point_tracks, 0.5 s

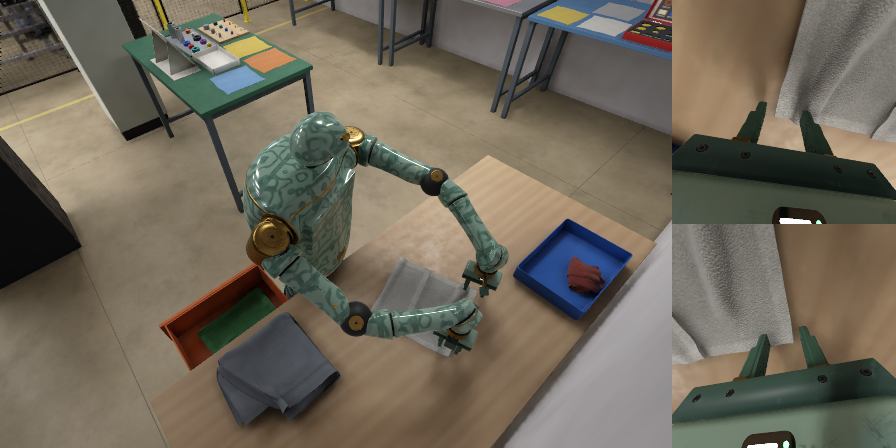R 350 379 1159, 4 65 76, 86 36 -35, 42. L 477 227 1286, 3 64 77, -87 -36 34, 48. Base. Camera 1975, -6 -66 -75
0: (455.9, 328.2, 1.068)
1: (438.3, 340.5, 1.170)
2: (457.5, 349.9, 1.148)
10: (482.9, 270.1, 1.193)
11: (463.8, 284.9, 1.297)
12: (483.3, 293.1, 1.274)
base: (0.000, 0.000, 0.000)

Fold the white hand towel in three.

0: (455.0, 331.3, 1.082)
1: (437.8, 343.2, 1.184)
2: (456.8, 352.5, 1.162)
10: (482.2, 273.4, 1.206)
11: (463.4, 287.9, 1.309)
12: (482.7, 296.0, 1.287)
